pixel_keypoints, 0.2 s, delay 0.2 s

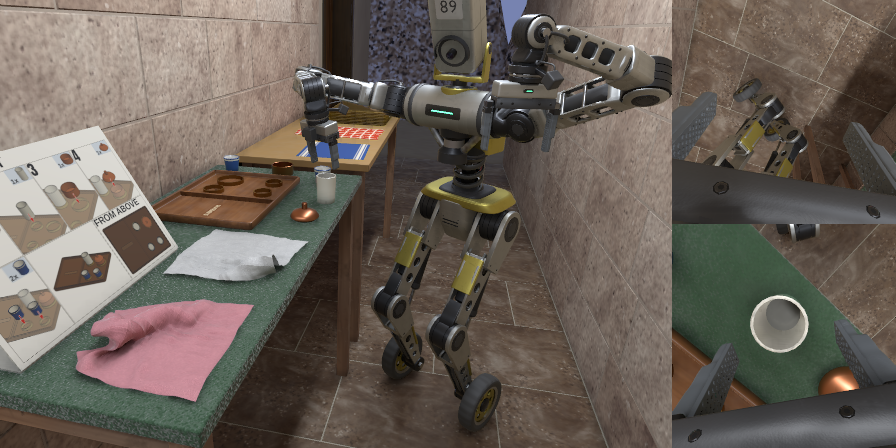R -33 -182 1367, 14 85 50, 67 29 -68, 84. L 359 -159 945, -2 93 38, -100 -3 4, 110. Base. Camera 480, 1 -92 -38

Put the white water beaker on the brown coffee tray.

R481358509476411509500422509 L687288500 B500500500
